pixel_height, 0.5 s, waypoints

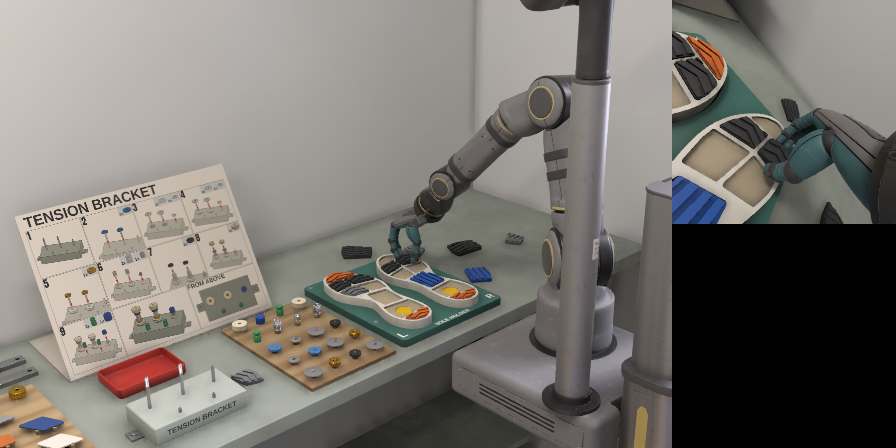R 116 801 1820, -1 100 2, -68 -2 74, 31, tips 13 16 104, 17 59 106, 3 60 105. Base. Camera 844, -1 37 93, 100 4 0

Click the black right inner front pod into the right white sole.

R404254043500500500511t500496500i500507500m500506500
